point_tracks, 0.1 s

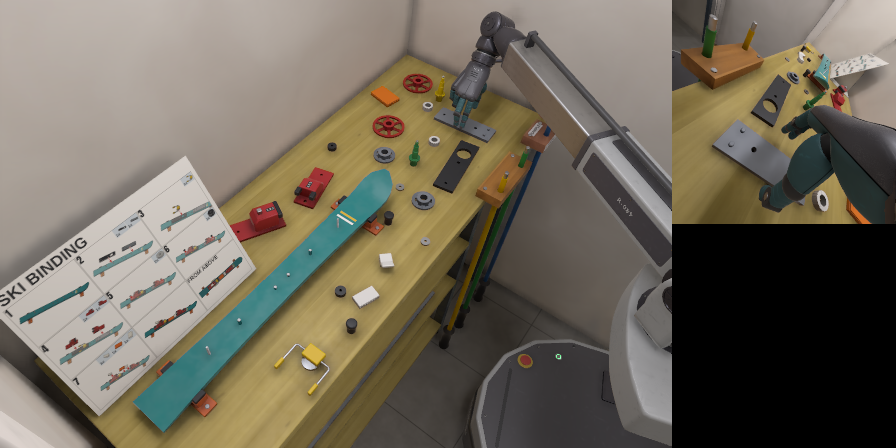R 363 -304 1473, -1 62 79, -58 64 -51, 81, tips 15 -1 122, 24 95 122, 6 96 123, -9 32 78, -18 32 70. Base. Camera 1019, 0 -61 -79
0: (475.8, 76.5, 1.379)
1: (474.7, 103.2, 1.499)
2: (457.9, 122.6, 1.448)
3: (0.015, -0.001, 0.122)
4: (0.024, 0.095, 0.122)
5: (0.006, 0.096, 0.123)
6: (-0.009, 0.032, 0.078)
7: (-0.018, 0.032, 0.070)
base: (0.000, 0.000, 0.000)

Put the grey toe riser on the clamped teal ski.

0: (475.5, 77.5, 1.381)
1: (474.1, 104.4, 1.500)
2: (457.9, 123.1, 1.451)
3: (0.015, 0.002, 0.122)
4: (0.024, 0.092, 0.123)
5: (0.006, 0.093, 0.123)
